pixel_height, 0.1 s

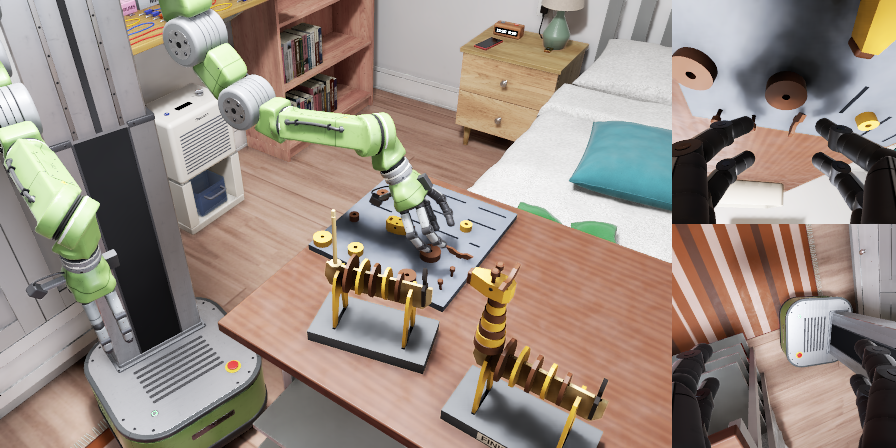R -443 762 732, -14 97 18, -61 -23 76, 126, tips 18 -74 147, 18 74 147, -18 74 147, -18 -74 147. L 190 774 946, 53 82 -21, 36 0 93, 56, tips 18 36 147, 18 -36 147, -18 -36 147, -18 36 147. Base. Camera 855, -2 62 79, 100 3 0

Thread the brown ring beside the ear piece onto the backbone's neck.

R098310093500500500500t500500500i500500500m500500500r500500501 L437235075500500500501t500500500i500500500m500500500r500500500 B500500500
